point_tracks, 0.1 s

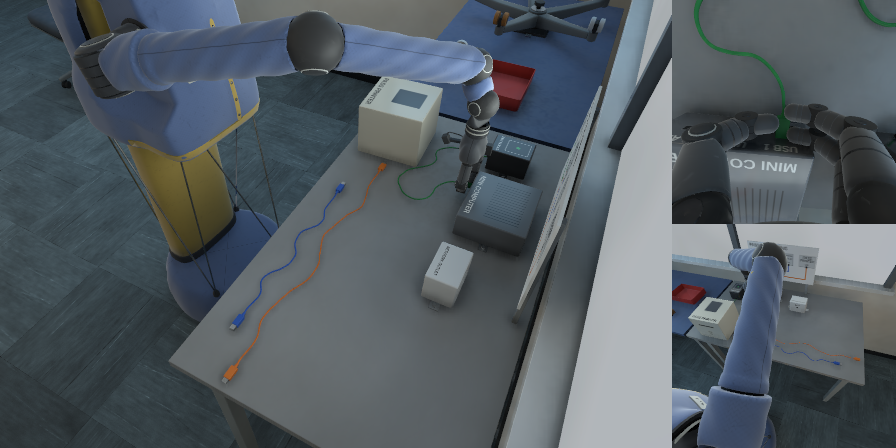R 369 -115 1373, 2 69 72, 43 -66 62, 7, tips 0 -18 158, 15 10 160, -15 15 160. Base. Camera 976, -1 -68 -73
0: (471.2, 149.6, 1.286)
1: (462.1, 186.0, 1.364)
2: (464.6, 180.3, 1.381)
3: (0.000, -0.018, 0.158)
4: (0.015, 0.010, 0.160)
5: (-0.015, 0.015, 0.160)
base: (0.000, 0.000, 0.000)

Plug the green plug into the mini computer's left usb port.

0: (471.3, 149.9, 1.286)
1: (462.5, 185.5, 1.367)
2: (464.4, 181.3, 1.379)
3: (0.000, -0.005, 0.151)
4: (0.015, 0.000, 0.155)
5: (-0.015, 0.004, 0.154)
